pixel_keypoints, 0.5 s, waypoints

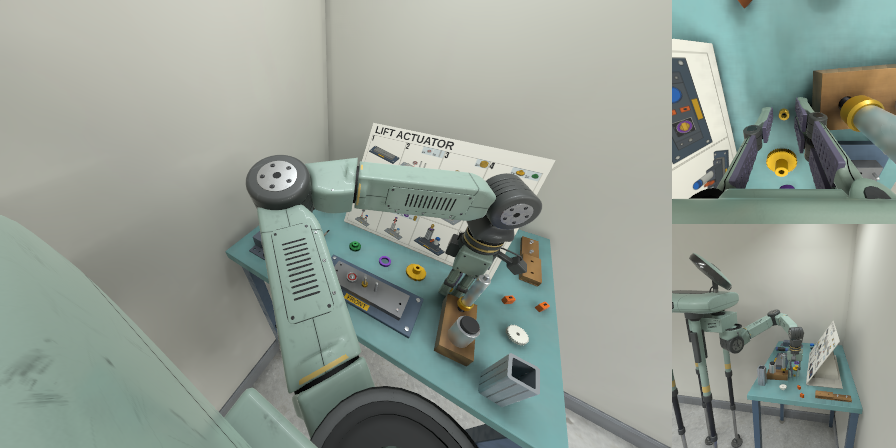R 275 144 528, 0 74 68, -54 57 -62, 28. Base. Camera 487, 0 -73 -68

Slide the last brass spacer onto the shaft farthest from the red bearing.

R635541505615585488614595521 B500500500
